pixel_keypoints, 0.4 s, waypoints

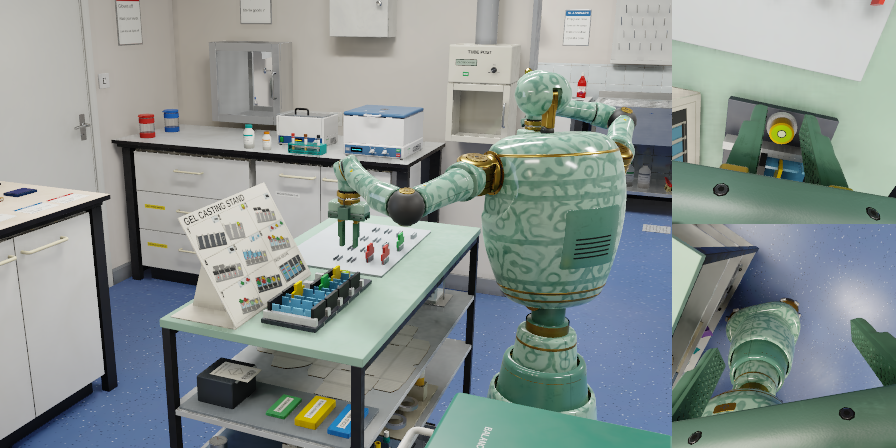R 672 -205 2535, 0 96 28, 92 -11 37, 110. L 37 53 2116, 0 96 27, 91 11 -40, 30. Base. Camera 741, 0 -96 -28

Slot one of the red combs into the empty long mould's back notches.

R696358500678412500709408500 L533459554540517554525514553 B500500500
